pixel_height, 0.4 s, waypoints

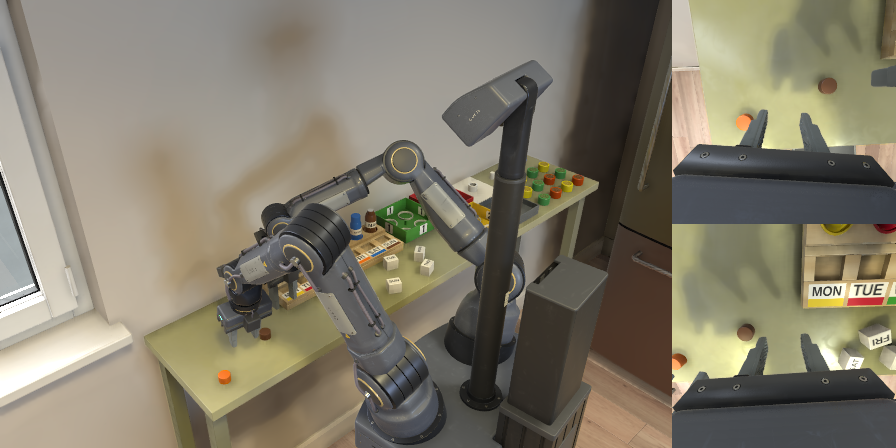R -149 976 1228, 0 100 1, 73 -1 68, 44. L -230 974 1092, -14 96 22, 84 -1 54, 43. Camera 1053, -1 53 85, 100 2 0

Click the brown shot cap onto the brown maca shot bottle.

R263320048498505499500 L222364048500500500500
